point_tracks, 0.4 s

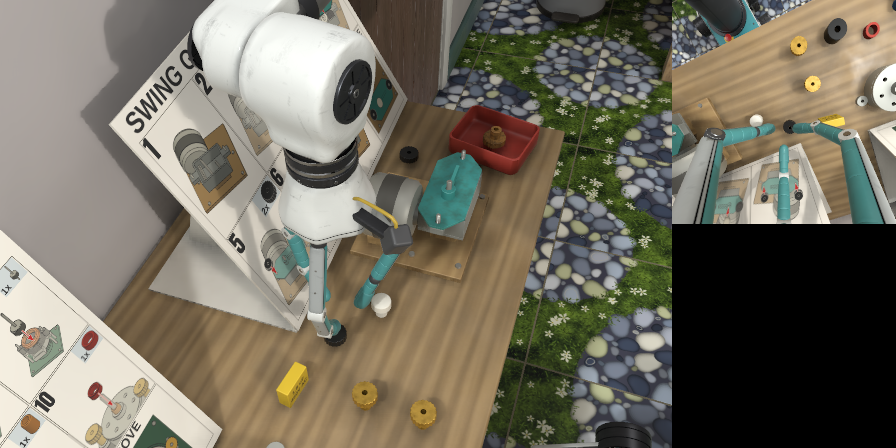R 3 85 721, 7 66 75, -96 24 -13, 31, tips 0 -22 199, 19 11 199, -19 11 199. Camera 648, -6 -66 -75
0: (329.3, 229.4, 0.631)
1: (361.5, 298.3, 0.724)
2: (314.5, 310.9, 0.718)
3: (0.000, -0.022, 0.199)
4: (0.019, 0.011, 0.199)
5: (-0.019, 0.011, 0.199)

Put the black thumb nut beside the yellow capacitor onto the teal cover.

0: (322.8, 241.9, 0.632)
1: (354.7, 309.5, 0.724)
2: (307.9, 322.2, 0.718)
